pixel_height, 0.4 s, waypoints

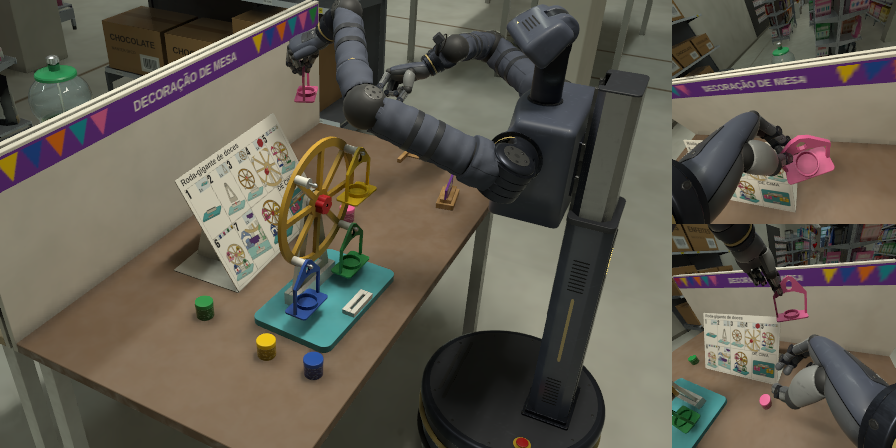R 139 735 1724, -39 73 -56, -87 -10 48, 20, tips 15 29 124, 24 64 126, 6 64 125, -10 40 66, -21 39 59. L -79 656 1762, -1 92 39, 100 2 -3, 0, tips 14 -41 124, 24 -54 126, 4 -56 125, -10 -42 56, -22 -42 51. Base. Camera 1049, 0 54 84, 100 0 0

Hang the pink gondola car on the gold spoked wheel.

R387102314500500500501t500500500i500501500m500500500r500500500l500500500 L324055467505506499500t507459476i494523489m501519489r500500500l501501501
